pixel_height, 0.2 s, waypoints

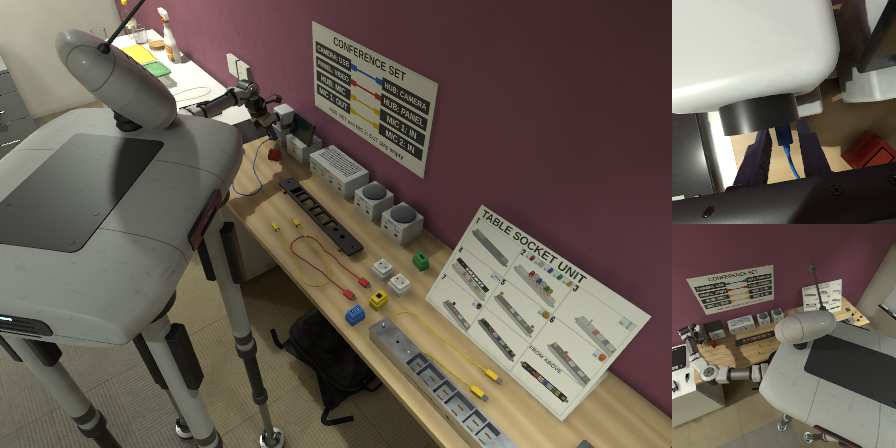R -249 963 1544, 27 94 20, 61 0 -80, 28. Base. Camera 1007, 0 68 73, 100 0 0

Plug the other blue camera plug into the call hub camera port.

R270133051 B500500500
